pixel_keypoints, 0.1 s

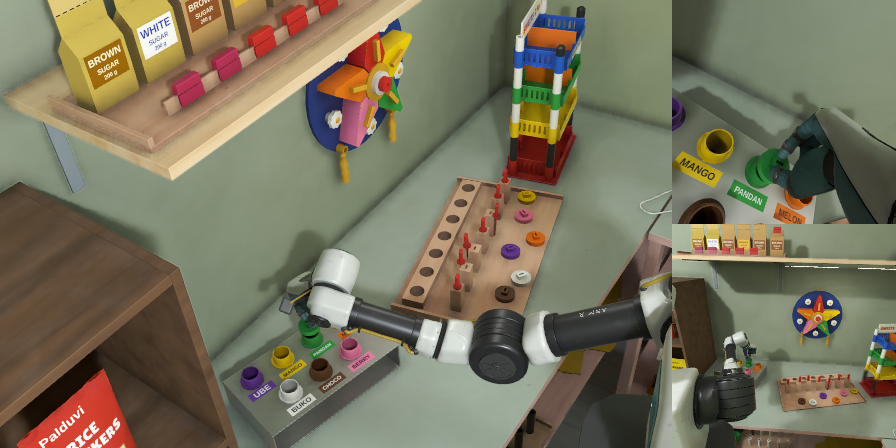R -56 192 1520, 10 76 65, -62 -46 63, 2, tips 15 36 124, 16 59 125, 7 45 63, -11 42 56, -22 42 51. Base. Camera 1250, -10 -76 -65

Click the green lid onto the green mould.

R464584504475650505469644502t501513496i502488495m500500500r500500500l501499501 B500500500
